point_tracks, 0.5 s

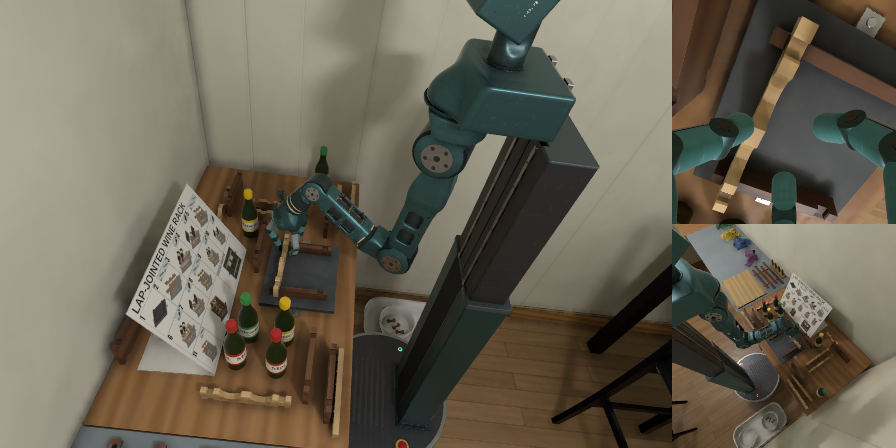R -139 58 1212, -10 70 71, 98 17 -3, 47, tips 0 -32 153, 27 16 153, -27 16 152. Base. Camera 1026, 10 -70 -71
0: (288.8, 213.8, 1.127)
1: (277.2, 240.7, 1.214)
2: (299.2, 244.5, 1.211)
3: (0.000, -0.032, 0.153)
4: (0.027, 0.016, 0.153)
5: (-0.027, 0.016, 0.152)
base: (0.000, 0.000, 0.000)

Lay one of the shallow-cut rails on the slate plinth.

0: (289.1, 213.3, 1.129)
1: (277.3, 240.1, 1.215)
2: (299.6, 244.1, 1.213)
5: (-0.028, 0.016, 0.152)
base: (0.000, 0.000, -0.192)
